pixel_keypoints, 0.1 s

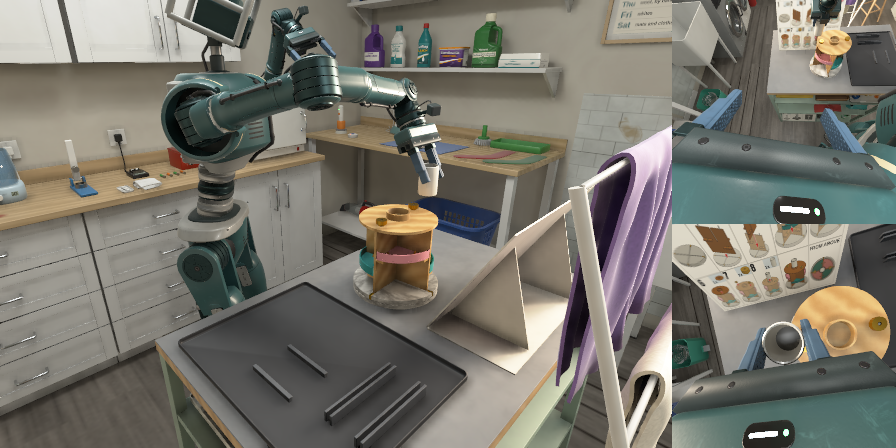R 228 -114 956, 35 94 -1, -73 27 -63, 45. L -57 -536 1312, 60 76 -23, -76 47 -45, 110. Base. Camera 532, -1 -93 -37

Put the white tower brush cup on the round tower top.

R559360471584430464569436471 L461219500466263500497247500 B500500500
